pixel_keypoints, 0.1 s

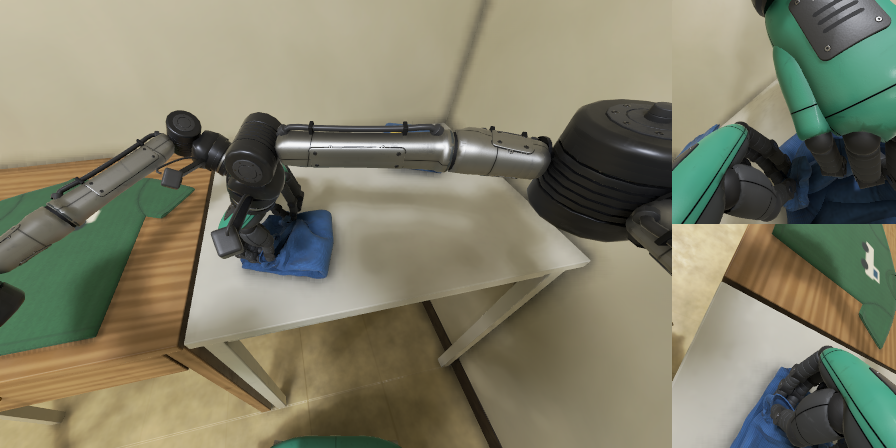R -122 55 446, 32 57 75, -94 12 32, 0, tips 17 43 122, 20 59 125, 3 57 125, -13 52 122, -27 54 110. L -100 -21 517, 30 70 65, -95 16 27, 0, tips 16 -45 122, 21 -60 126, 4 -56 125, -13 -52 121, -27 -54 109. Base. Head 0 34. Camera 406, 0 -68 -74

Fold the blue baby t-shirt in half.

R386484498433545504425546499t499502499i500497498m501502499r500507500l500506500 L422407498445484499454482500t500500499i499504498m500498499r500492501l499493501 B500500500
